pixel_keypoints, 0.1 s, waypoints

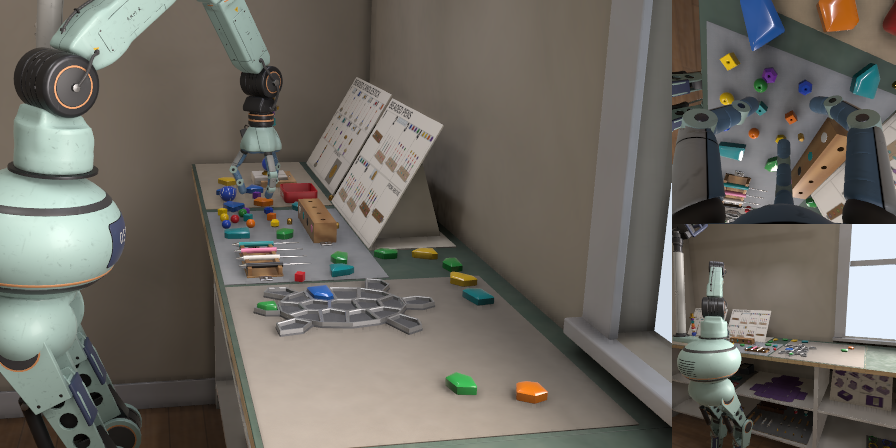R -177 -82 2168, -3 97 25, 100 3 1, 66, tips 0 -41 146, 35 21 147, -35 20 147. Base. Camera 1362, 2 -97 -26

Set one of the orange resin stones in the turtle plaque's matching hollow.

R424365526407438526440439526t500500500i500500500m500500500
